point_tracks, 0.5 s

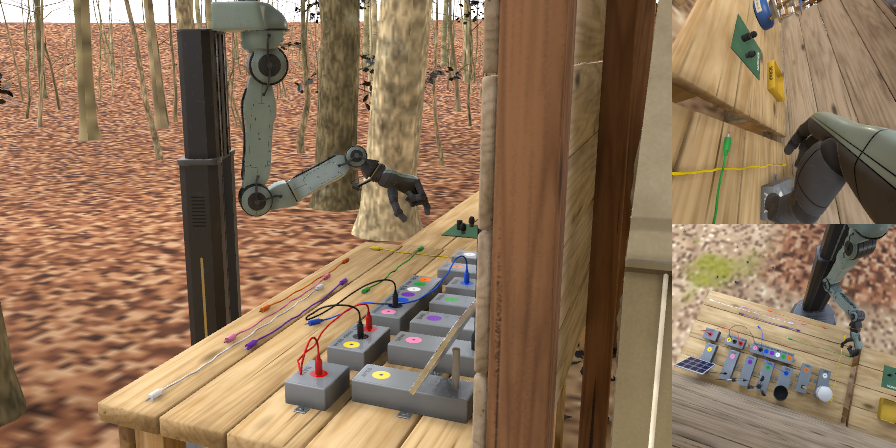R 252 -30 2290, 38 88 -30, 88 -24 40, 44, tips 18 12 145, 20 99 147, 8 52 90, -13 48 79. Base. Camera 625, -2 -97 -23
0: (399.1, 180.9, 2.326)
1: (405.8, 215.8, 2.277)
2: (422.9, 211.0, 2.303)
3: (0.018, 0.012, 0.145)
4: (0.020, 0.099, 0.147)
5: (0.008, 0.052, 0.090)
6: (-0.013, 0.048, 0.079)
base: (0.000, 0.000, 0.000)

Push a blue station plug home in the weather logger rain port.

0: (396.8, 173.8, 2.300)
1: (404.8, 208.5, 2.253)
2: (418.9, 204.7, 2.274)
3: (0.021, 0.022, 0.131)
4: (0.021, 0.091, 0.133)
